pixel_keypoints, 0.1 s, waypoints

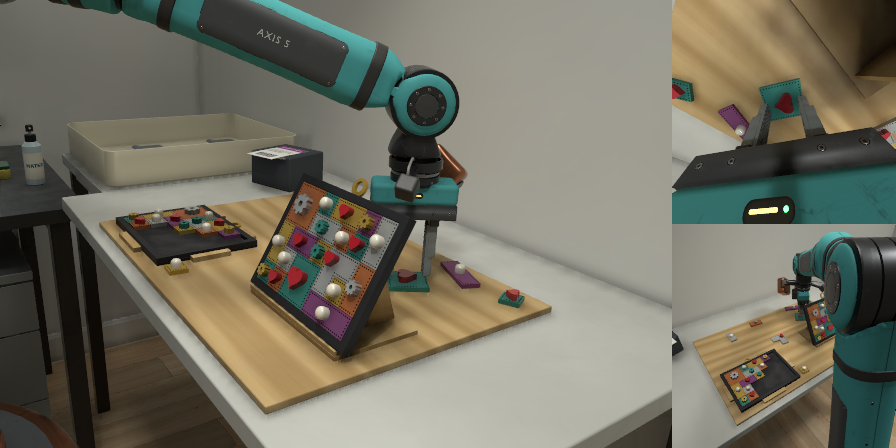R 99 57 835, -3 95 32, -100 -3 0, 39. Camera 354, 3 -95 -32

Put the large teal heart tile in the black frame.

R577440502
